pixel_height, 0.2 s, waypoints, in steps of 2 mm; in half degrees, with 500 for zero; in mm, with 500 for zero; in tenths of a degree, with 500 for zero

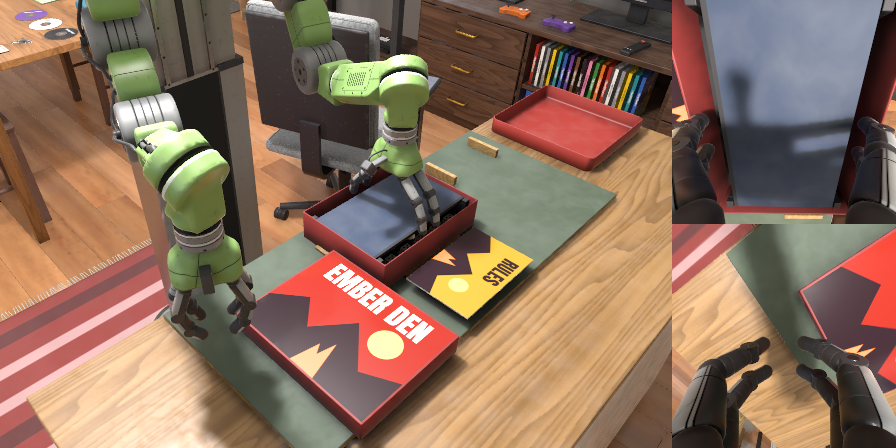R -168 620 550, 1 100 0, 97 -1 24, 29, tips 18 -23 147, 18 23 147, -18 22 147, -18 -22 146. L 108 672 880, -1 100 -1, -70 0 72, 126, tips 19 87 139, 18 -87 138, -18 -88 138, -18 88 138. Base. Camera 1546, 0 63 78, 100 0 0

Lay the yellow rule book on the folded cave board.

R216318463500500500501t500500500i500501500m500500500r500500500 L402200450t500489507i500511507m500511507r500488508 B500500500
